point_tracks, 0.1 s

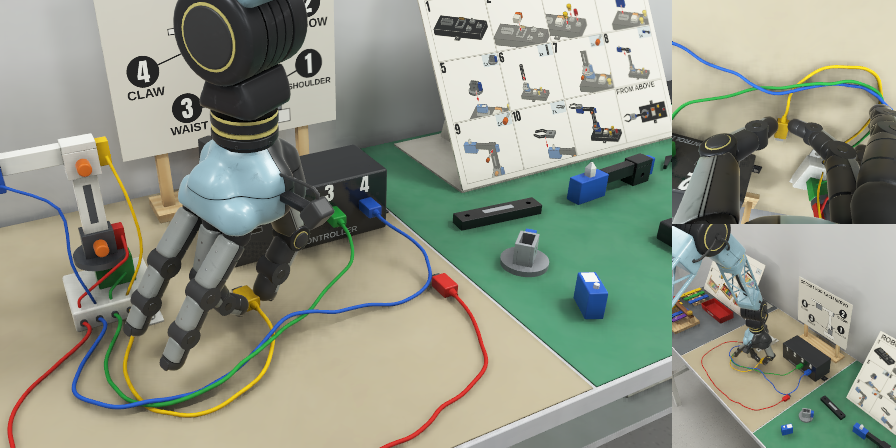R -89 69 730, -4 83 55, -71 36 -61, 12, tips 0 -20 175, 30 113 166, 0 15 177, -30 113 166. Camera 465, -2 -87 -50
0: (245.8, 189.9, 0.664)
1: (260.7, 283.8, 0.739)
2: (236.5, 296.8, 0.720)
3: (0.000, -0.020, 0.175)
4: (0.030, 0.113, 0.166)
5: (0.000, 0.015, 0.177)
6: (-0.030, 0.113, 0.166)

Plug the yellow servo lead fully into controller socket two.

0: (270.0, 157.5, 0.672)
1: (279.0, 255.9, 0.744)
2: (263.4, 263.4, 0.732)
3: (0.000, 0.001, 0.166)
4: (0.030, 0.105, 0.171)
5: (0.000, -0.015, 0.161)
6: (-0.030, 0.105, 0.171)
